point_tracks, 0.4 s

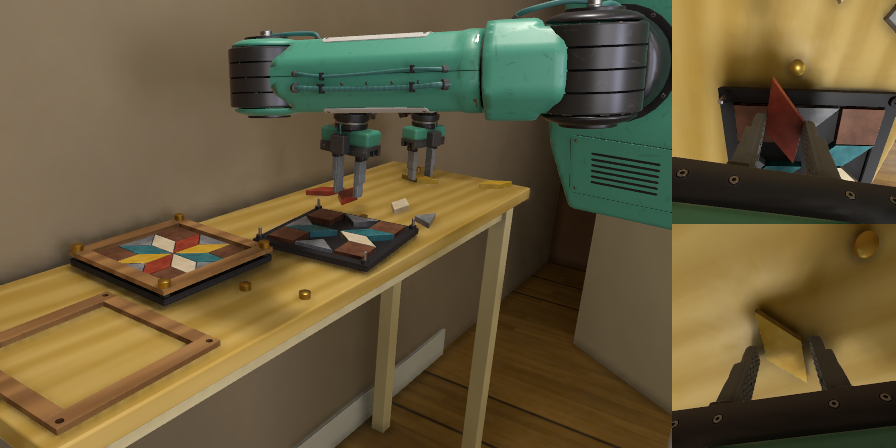R 214 -128 1625, -4 94 33, 76 -18 63, 52. L 24 -69 1264, -4 94 32, 80 23 -56, 37. Base. Camera 1280, 4 -94 -33
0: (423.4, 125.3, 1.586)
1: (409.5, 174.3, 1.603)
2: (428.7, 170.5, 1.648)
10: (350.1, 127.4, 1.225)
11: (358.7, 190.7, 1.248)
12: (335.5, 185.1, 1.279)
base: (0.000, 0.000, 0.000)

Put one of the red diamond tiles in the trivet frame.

0: (423.4, 125.4, 1.586)
1: (409.5, 174.3, 1.603)
2: (428.7, 170.6, 1.648)
10: (344.7, 143.6, 1.189)
11: (346.4, 206.3, 1.223)
12: (337.1, 204.4, 1.233)
